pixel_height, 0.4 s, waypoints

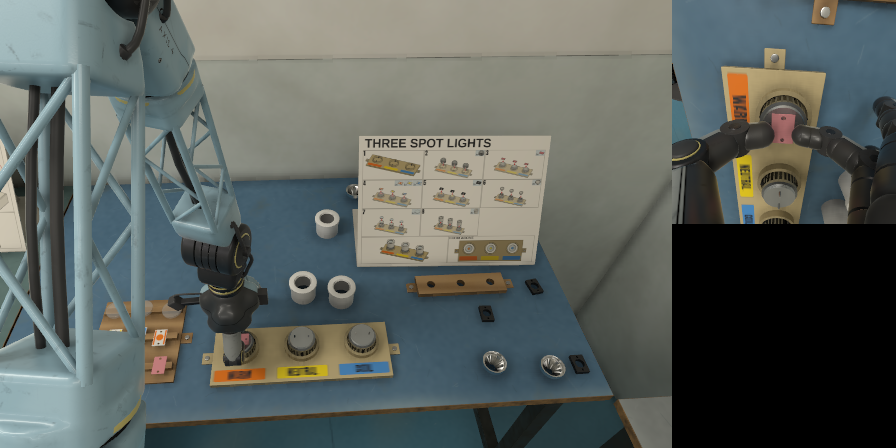R -169 824 476, -1 100 0, -8 0 100, 16, tips 0 -22 158, 30 101 174, 0 18 160, -30 105 172. Base. Camera 873, 2 72 69, 100 -2 0

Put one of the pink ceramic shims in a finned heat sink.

R239339045500500500485t500502499i500500500m500496498r500501500 B500500500
